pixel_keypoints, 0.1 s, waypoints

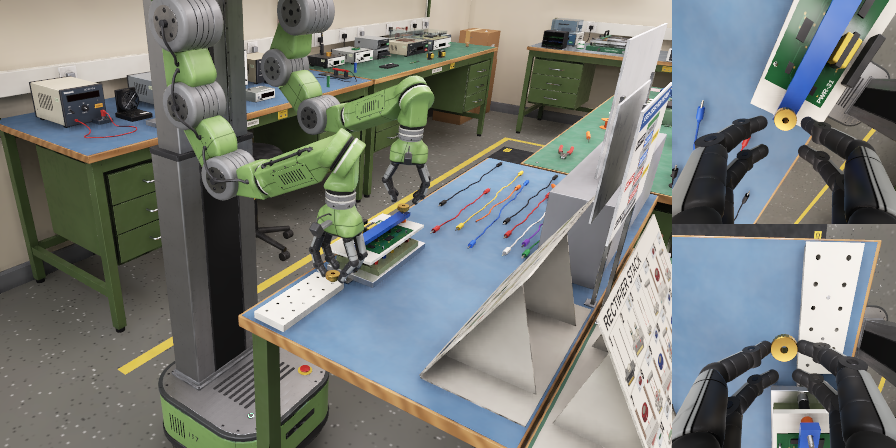R 4 95 1163, -3 90 43, -84 -25 49, 26, tips 18 -20 147, 18 22 147, -18 17 145, -18 -14 145. L 177 -73 1429, -3 90 43, -98 -10 15, 36, tips 19 26 147, 18 -27 147, -18 -26 146, -18 25 147. Base. Camera 1472, 3 -90 -43

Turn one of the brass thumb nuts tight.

R504484506508564512495559501t500503499i500494499m500500500r500499500 L572388500556454501581457500t500501500i500500500m500500500r500500500 B500500500
